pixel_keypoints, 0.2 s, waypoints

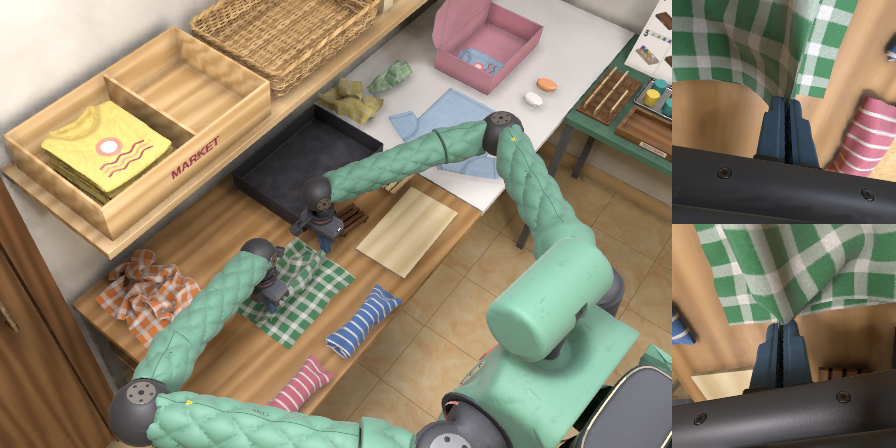R -29 63 1944, 7 67 74, -78 -42 46, 3. L -167 215 1807, 7 67 74, 79 41 -45, 2. Base. Camera 2474, 4 -61 -80

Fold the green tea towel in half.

R488498506495544506490541504 L432592508442636507437633505 B500500500
